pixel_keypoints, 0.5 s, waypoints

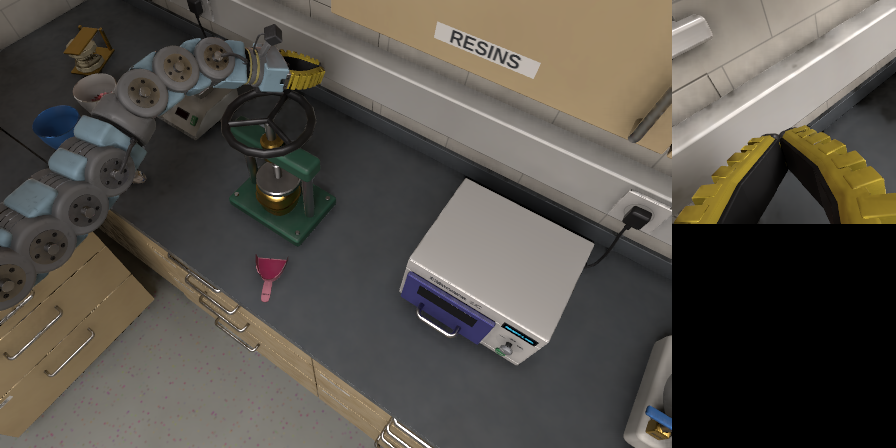R -33 -305 890, 84 -12 53, 41 78 -48, 0. Base. Camera 928, 0 -52 -85

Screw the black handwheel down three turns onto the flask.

R450305457503301463508314459
